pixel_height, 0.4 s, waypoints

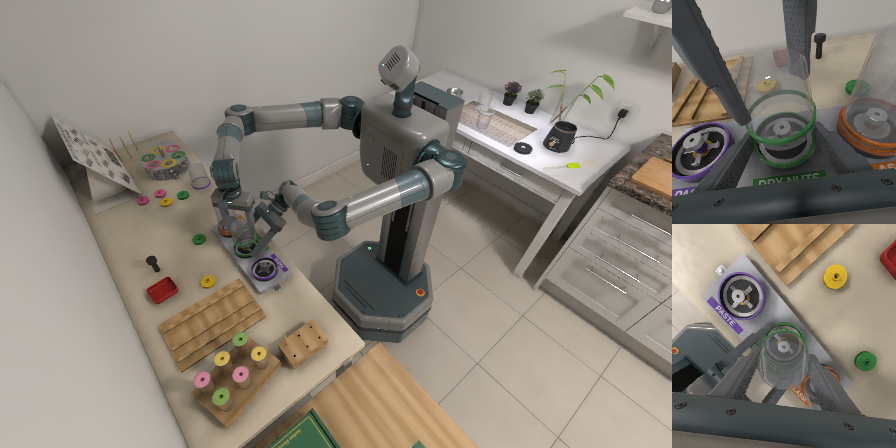R -333 916 844, 0 100 -1, -98 0 18, 73. L -331 1007 847, -63 57 -52, -63 0 78, 92. Base. Camera 1048, 0 72 69, 100 0 0

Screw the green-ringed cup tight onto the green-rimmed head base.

R242233104491500502490 L246244040500500500490 B500500500
